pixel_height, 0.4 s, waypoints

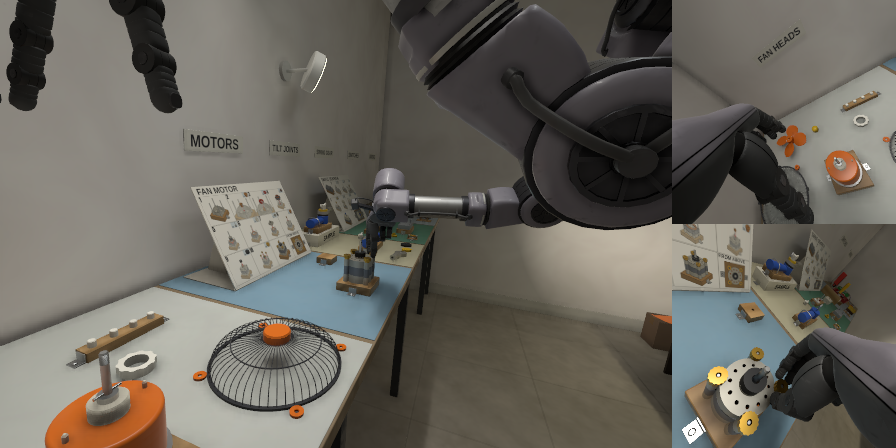R 118 255 887, 0 100 0, -1 0 100, 19, tips 15 29 124, 22 63 125, 5 63 125, -11 41 60, -27 38 55. L -163 -34 215, 0 100 0, 99 0 -16, 96, tips 15 12 123, 26 -105 124, 5 -106 125, -16 -106 122, -40 -102 103. Base. Camera 360, 1 20 98, 100 -5 0

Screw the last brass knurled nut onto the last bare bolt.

R372250105500397500493t500504500i500498500m500498500r500500506l500500505 L079089394500500500500 B500500500
